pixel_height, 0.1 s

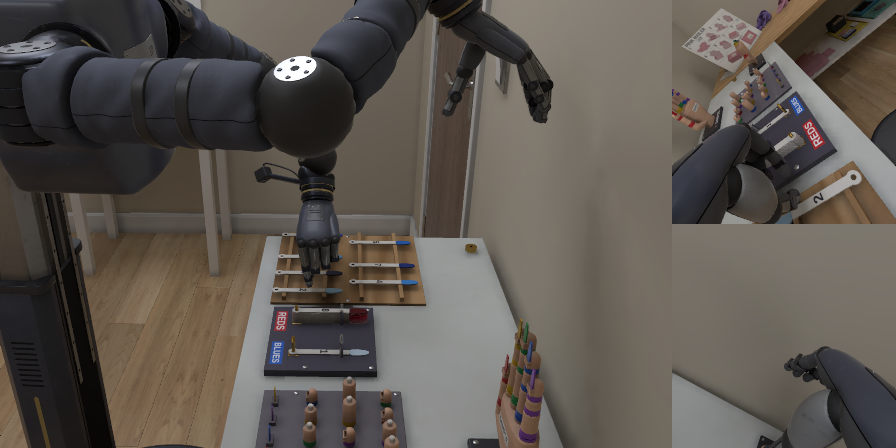R 213 273 890, 0 100 0, 100 0 -6, 96, tips 15 -12 123, 21 106 124, 4 106 125, -13 107 122, -28 104 102. L -45 645 1067, 2 100 -9, 1 9 100, 7, tips 15 -31 125, 16 -62 125, 7 -43 74, -9 -41 65, -21 -39 59. Camera 699, 0 45 89, 100 0 0

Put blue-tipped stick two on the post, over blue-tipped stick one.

R492108425500500500500 L307275045500500501499t500500500i499500501m500500500r500500500l499500500
